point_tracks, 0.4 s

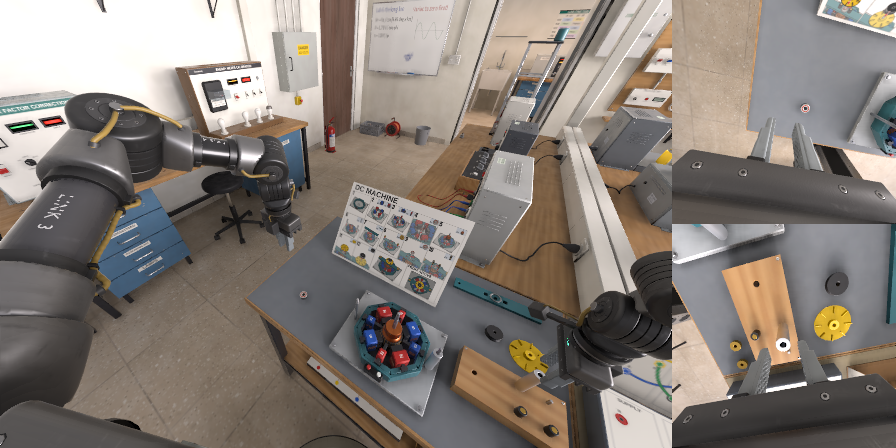R 446 307 469, 0 76 65, 57 -53 63, 38. L -154 62 689, 0 76 65, 82 38 -44, 24. Base. Camera 689, 0 -76 -65
0: (590.1, 346.2, 0.392)
1: (548.3, 383.1, 0.451)
2: (547.7, 357.1, 0.487)
10: (278.8, 212.3, 0.612)
11: (290.3, 246.3, 0.679)
12: (279.9, 240.3, 0.699)
base: (0.000, 0.000, 0.000)

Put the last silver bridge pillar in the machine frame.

0: (588.3, 347.2, 0.393)
1: (547.0, 383.9, 0.453)
2: (546.6, 357.9, 0.489)
10: (278.6, 212.4, 0.611)
11: (290.2, 246.4, 0.679)
12: (279.8, 240.4, 0.699)
